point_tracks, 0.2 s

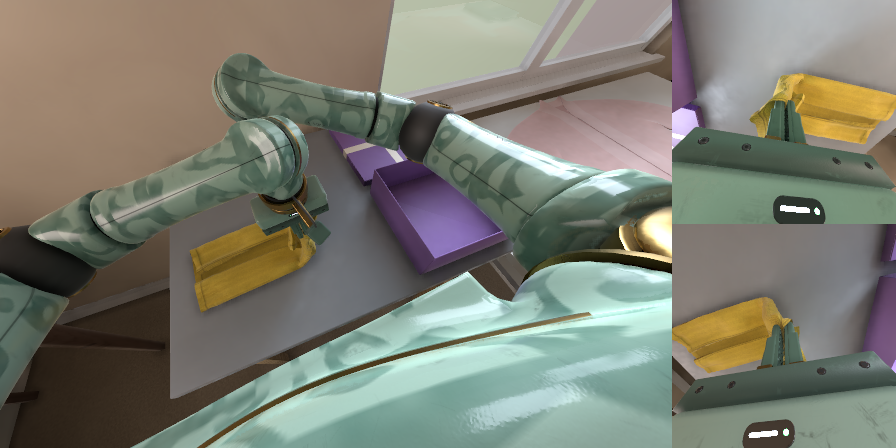R -117 -93 510, 8 50 86, 91 -39 13, 5. L -67 13 445, 5 45 89, -91 39 -14, 2. Base. Head -25 58. Camera 533, 0 -53 -85
0: (265.0, 139.0, 0.407)
1: (278.6, 184.3, 0.509)
2: (288.7, 180.4, 0.512)
10: (286.2, 195.9, 0.338)
11: (296.0, 231.8, 0.444)
12: (306.5, 227.4, 0.447)
base: (0.000, 0.000, 0.000)
head: (-0.435, 1.011)

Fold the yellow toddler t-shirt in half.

0: (264.7, 139.1, 0.407)
1: (278.7, 184.2, 0.509)
2: (288.2, 180.6, 0.512)
10: (285.7, 196.0, 0.338)
11: (296.1, 231.8, 0.444)
12: (306.0, 227.6, 0.446)
base: (0.000, 0.022, 0.000)
